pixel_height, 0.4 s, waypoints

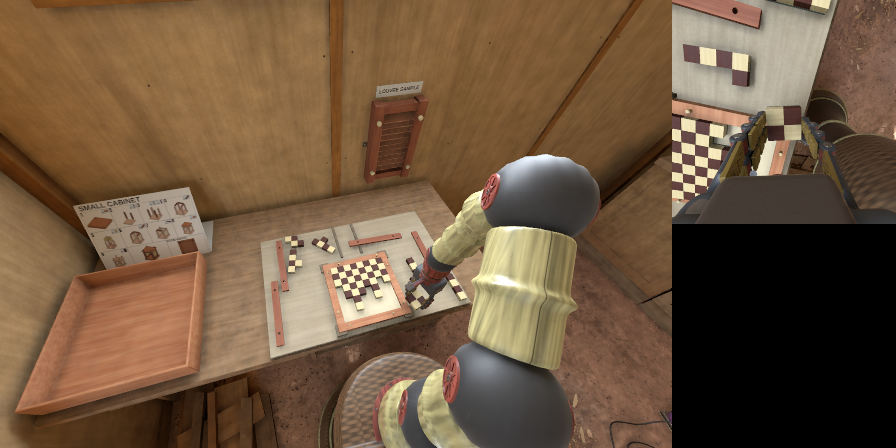R 296 878 375, 1 100 0, 50 0 -87, 54. Base. Camera 970, 0 77 63, 100 0 0

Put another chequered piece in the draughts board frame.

R400297092499432501491 B500500500
